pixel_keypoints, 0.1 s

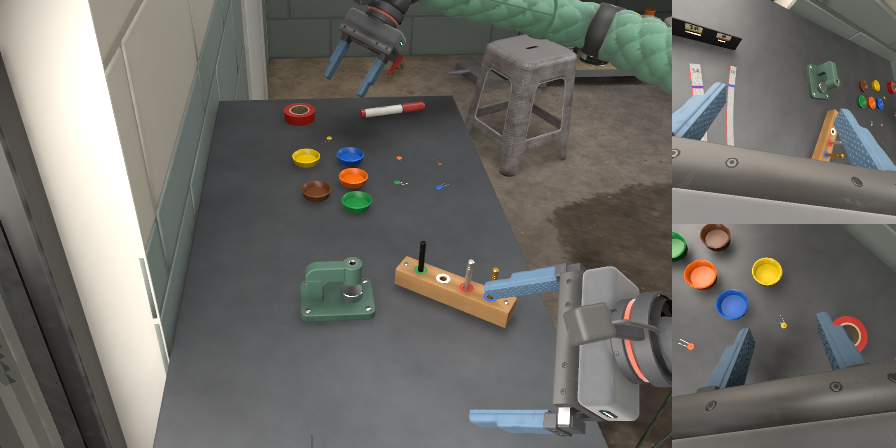R 19 -263 1206, -50 86 10, -81 -51 29, 64. L 142 114 587, -68 20 71, 21 -87 45, 110. Camera 1476, 0 -80 -60

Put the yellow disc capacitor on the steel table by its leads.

done
